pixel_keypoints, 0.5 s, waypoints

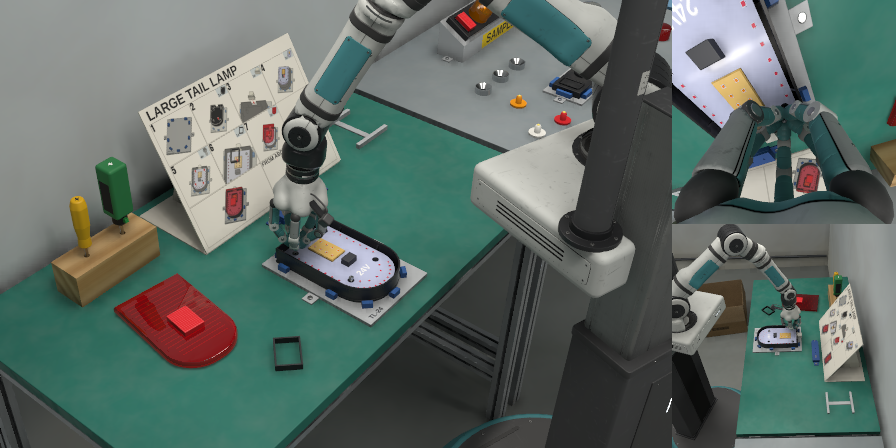R -74 30 1707, -9 78 61, -90 -33 29, 5, tips 0 -11 145, 10 -3 145, 7 9 145, -6 9 145, -10 -3 145. Base. Camera 1140, 2 -79 -62

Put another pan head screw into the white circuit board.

R464452502464532502455526501t500503498i495502496m498496498r503496496l504500498 B500500500
